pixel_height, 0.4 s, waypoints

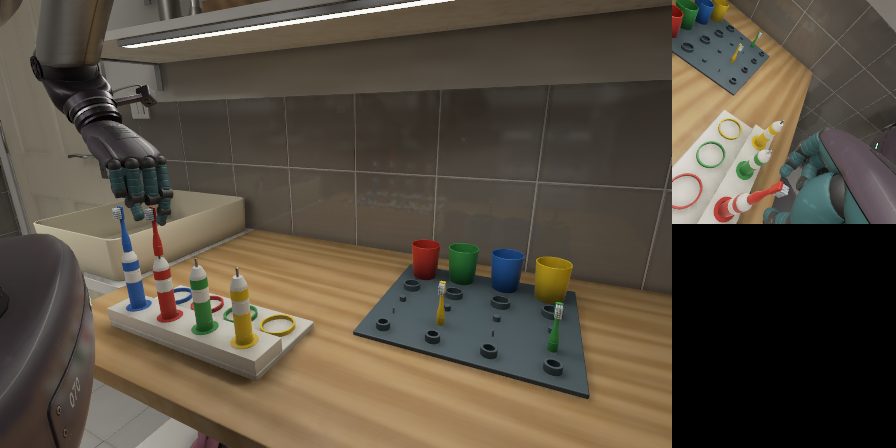R -278 143 541, 0 100 0, 86 0 -50, 22, tips 15 21 124, 15 73 125, 6 43 73, -10 41 65, -22 39 58. Base. Camera 351, -1 29 96, 100 3 0

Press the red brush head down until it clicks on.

R154215200501500500501t500500500i499500501m500501500r500499501l501500500 B500500500
